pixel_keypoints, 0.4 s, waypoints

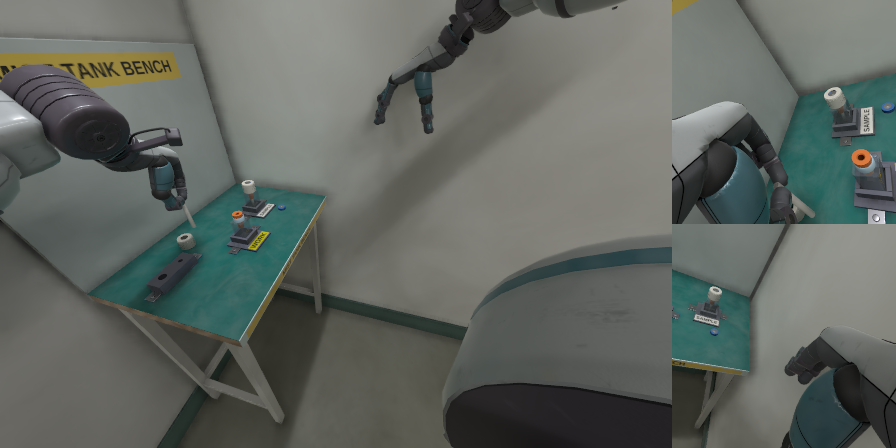R 176 -270 592, 0 79 61, -75 -40 52, 119, tips 21 -14 152, 30 130 154, 6 130 155. L -358 -50 517, -3 74 67, 34 63 -69, 0, tips 24 -44 133, 27 -68 135, 9 -55 79. Base. Camera 1252, 0 -79 -61

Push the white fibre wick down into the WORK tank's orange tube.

R574264500590353500543341500 L374366612389440597390435595t501492497i501507496m500500500 B500500500
